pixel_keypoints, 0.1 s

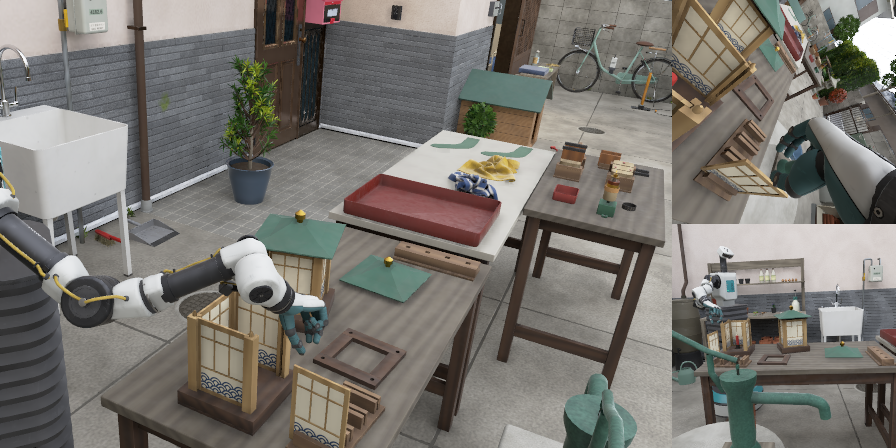R -60 244 1284, 23 93 30, 49 -38 79, 27, tips 15 26 124, 24 68 126, 6 68 125, -10 40 66, -22 39 59. Base. Camera 1758, 8 -91 -40

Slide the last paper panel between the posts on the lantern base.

R467614492476702490490681494t500500500i500500500m500500500r500500499l500500500 B500500500
